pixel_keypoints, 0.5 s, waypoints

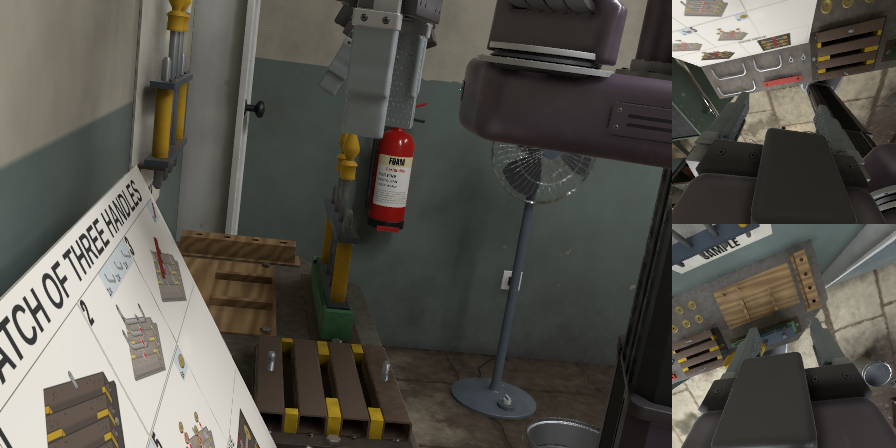R -5 -217 1189, -53 80 27, 10 -26 96, 70. L 35 -83 589, -14 96 23, 29 -18 94, 94. Camera 386, 13 -97 -23

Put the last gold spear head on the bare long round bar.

R530185534486286530492283529 L569114501
